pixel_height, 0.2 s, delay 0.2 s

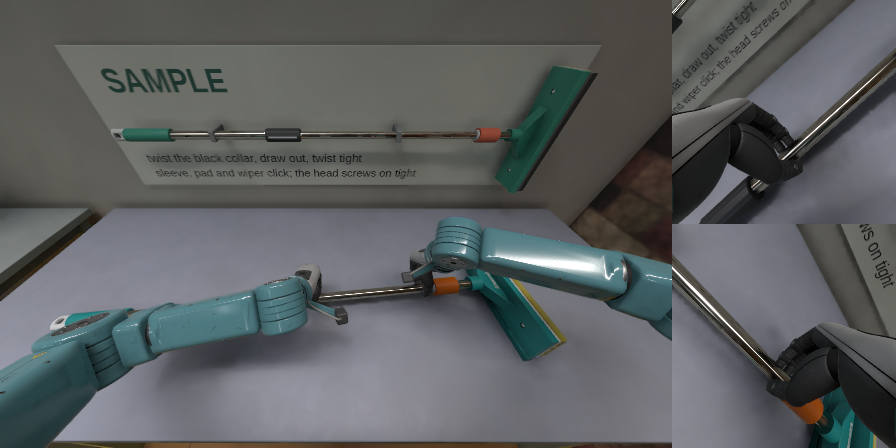R 214 478 310, 20 95 -22, -7 24 97, 15, tips 17 33 123, 22 63 125, 5 64 125. L -50 488 290, 8 99 9, 1 9 -100, 21, tips 15 -28 125, 22 -64 125, 4 -65 125. Base. Head 0 41. Camera 533, 0 66 75, 100 0 0

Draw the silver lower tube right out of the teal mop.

R431286055500504496485t503521492i498485495m500493497 L285296040499495504499t499498500i500500501m500500500 B500500500
